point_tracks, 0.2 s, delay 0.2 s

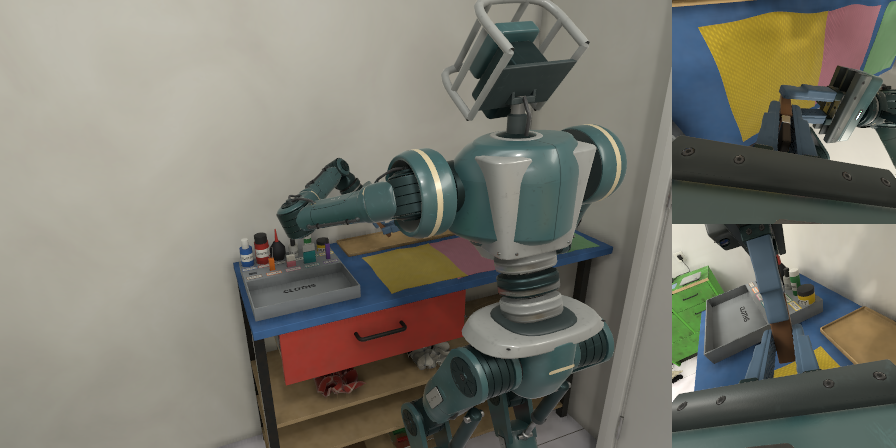R 155 14 1431, -94 29 15, 3 -37 93, 21. L 132 -6 1423, 62 73 28, 78 -57 -25, 12. Base. Camera 685, -6 -93 -37
0: (422.3, 216.3, 1.413)
1: (385.3, 230.1, 1.412)
2: (384.4, 225.1, 1.450)
10: (353.9, 191.9, 1.389)
11: (381.7, 218.0, 1.419)
12: (373.4, 223.9, 1.427)
base: (0.000, 0.000, 0.000)

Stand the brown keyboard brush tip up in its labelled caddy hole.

0: (422.3, 216.2, 1.414)
1: (385.6, 231.3, 1.403)
2: (384.2, 224.0, 1.459)
10: (353.9, 191.9, 1.389)
11: (381.3, 218.2, 1.419)
12: (373.8, 223.6, 1.427)
